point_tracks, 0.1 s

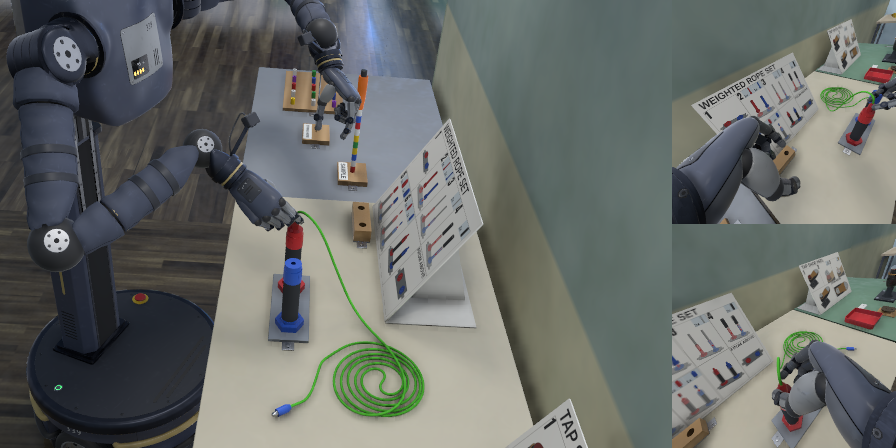R -82 -17 1435, 54 41 74, 51 54 -67, 8, tips 15 31 124, 16 63 125, 6 44 68, -10 41 61, -21 40 55. L -10 -214 1642, -31 94 17, -86 -35 37, 32, tips 14 -14 124, 15 -79 126, 6 -43 74, -10 -40 66, -22 -39 60. Base. Camera 1024, 9 -81 -58
0: (255.7, 187.4, 1.347)
1: (290.2, 210.5, 1.444)
2: (296.8, 218.0, 1.425)
3: (0.015, 0.031, 0.124)
4: (0.016, 0.063, 0.125)
5: (0.006, 0.044, 0.068)
6: (-0.010, 0.041, 0.061)
7: (-0.021, 0.040, 0.055)
10: (347.2, 76.7, 1.622)
11: (320.8, 124.7, 1.652)
12: (340.6, 131.7, 1.633)
13: (0.014, -0.014, 0.124)
14: (0.015, -0.079, 0.126)
15: (0.006, -0.043, 0.074)
16: (-0.010, -0.040, 0.066)
17: (-0.022, -0.039, 0.060)
base: (0.000, 0.000, 0.000)

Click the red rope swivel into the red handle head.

0: (263.4, 178.6, 1.345)
1: (291.0, 209.9, 1.441)
2: (296.6, 216.2, 1.426)
3: (0.015, 0.034, 0.124)
4: (0.016, 0.060, 0.125)
5: (0.006, 0.044, 0.075)
6: (-0.010, 0.040, 0.066)
7: (-0.021, 0.039, 0.060)
10: (347.2, 76.7, 1.622)
11: (320.8, 124.7, 1.652)
12: (340.5, 131.6, 1.633)
13: (0.015, -0.014, 0.124)
16: (-0.010, -0.041, 0.066)
17: (-0.021, -0.039, 0.060)
